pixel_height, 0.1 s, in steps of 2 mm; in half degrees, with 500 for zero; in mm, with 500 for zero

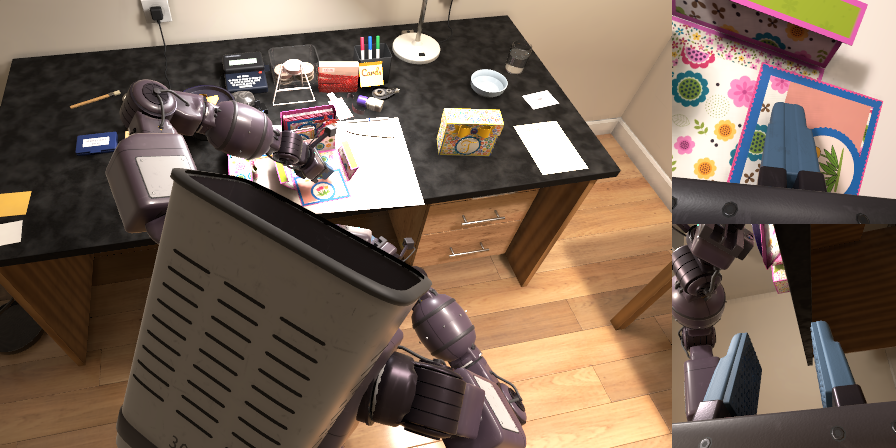R 100 1089 763, -74 0 67, 0 100 0, 40. L 16 1063 977, 58 78 25, 41 -1 -91, 0. Camera 1843, 3 80 60, 100 -4 0

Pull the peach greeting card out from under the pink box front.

R357240377500500500500 L326176387500500500500
